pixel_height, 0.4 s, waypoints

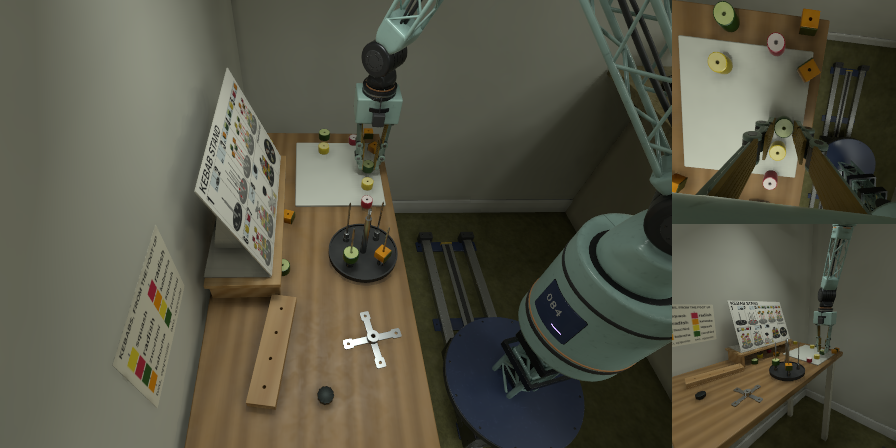R 142 811 936, 0 100 0, 100 0 3, 35. Base. Camera 874, 4 77 64, 100 -5 0

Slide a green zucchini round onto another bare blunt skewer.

R375155167500536500465 B500500500
